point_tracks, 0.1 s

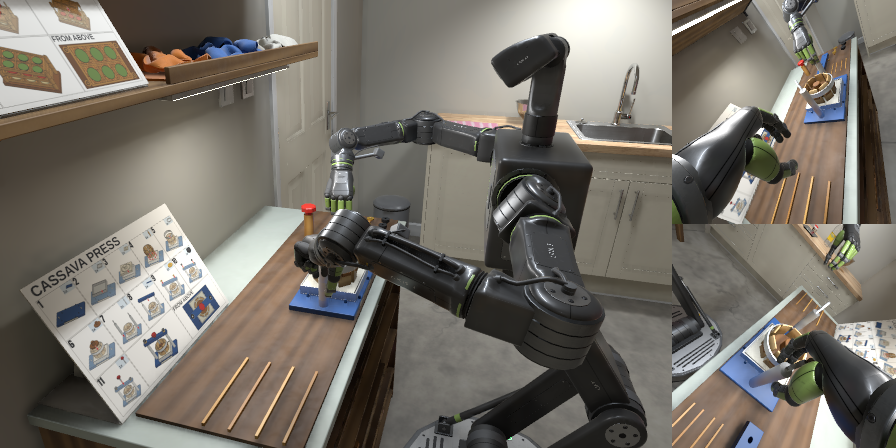R 28 -10 1335, 1 91 41, -9 41 -91, 29, tips 15 25 124, 24 69 125, 6 68 125, -10 40 66, -22 39 60. L -22 107 900, -9 78 61, 32 61 -73, 35, tips 15 -22 124, 24 -72 125, 6 -72 125, -10 -40 66, -21 -39 60. Base. Camera 699, 0 -91 -40
0: (344.9, 178.3, 1.286)
1: (345.6, 215.9, 1.357)
2: (344.3, 222.9, 1.313)
3: (0.015, 0.025, 0.124)
4: (0.024, 0.069, 0.125)
5: (0.006, 0.068, 0.125)
6: (-0.010, 0.040, 0.066)
7: (-0.022, 0.039, 0.060)
10: (328.4, 230.3, 0.826)
11: (327.9, 290.4, 0.880)
12: (318.9, 269.9, 0.920)
13: (0.015, -0.022, 0.124)
14: (0.024, -0.072, 0.125)
15: (0.006, -0.072, 0.125)
16: (-0.010, -0.040, 0.066)
17: (-0.021, -0.039, 0.060)
base: (0.000, 0.000, 0.000)

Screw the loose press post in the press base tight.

0: (345.1, 178.5, 1.285)
1: (341.5, 216.3, 1.355)
2: (348.3, 222.9, 1.313)
3: (0.016, 0.024, 0.124)
4: (0.025, 0.069, 0.125)
7: (-0.021, 0.039, 0.059)
10: (328.2, 230.5, 0.826)
11: (327.8, 290.6, 0.879)
12: (318.8, 270.0, 0.920)
13: (0.015, -0.021, 0.125)
14: (0.024, -0.073, 0.126)
17: (-0.021, -0.039, 0.059)
